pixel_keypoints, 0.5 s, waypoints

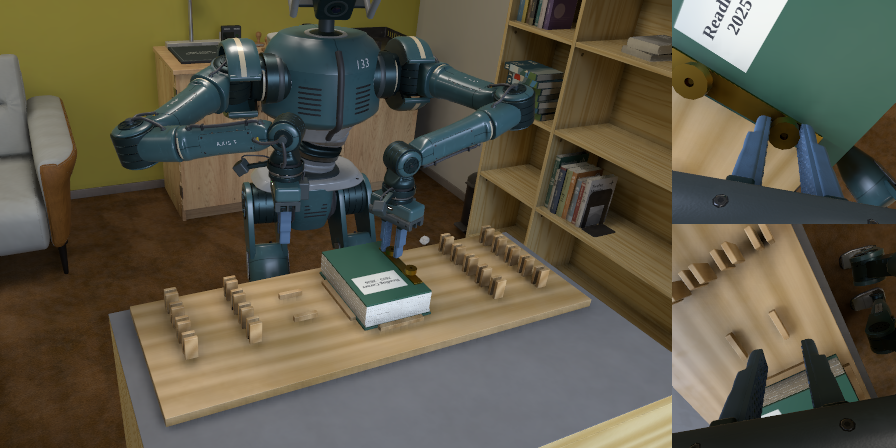R -104 16 1248, -7 88 47, -17 -47 86, 31. L 120 53 1359, -6 87 48, -71 -37 59, 25. Base. Camera 1609, 6 -88 -48

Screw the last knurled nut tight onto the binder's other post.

R449428500 L560461499545527503564544495 B500500500
